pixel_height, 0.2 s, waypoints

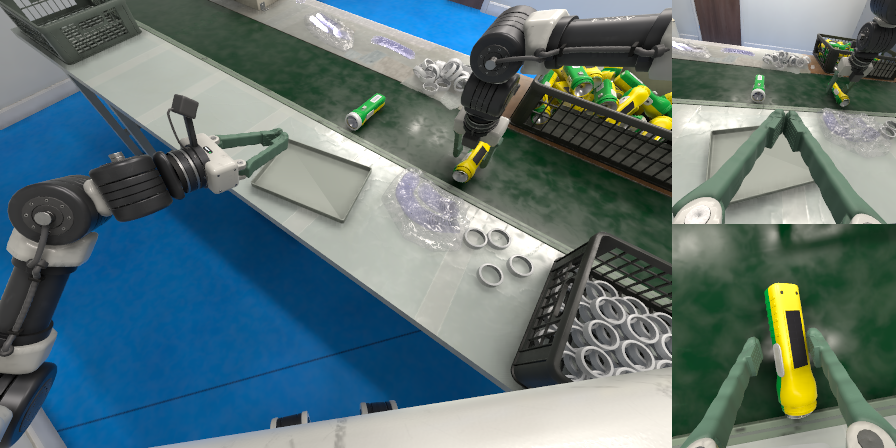R 355 544 536, 31 91 26, 78 -9 -63, 57. L -106 376 410, 68 28 68, 71 1 -71, 0. Camera 575, 0 86 51, 100 0 0

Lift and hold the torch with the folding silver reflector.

R471154024497499496500 L279139200500500500500
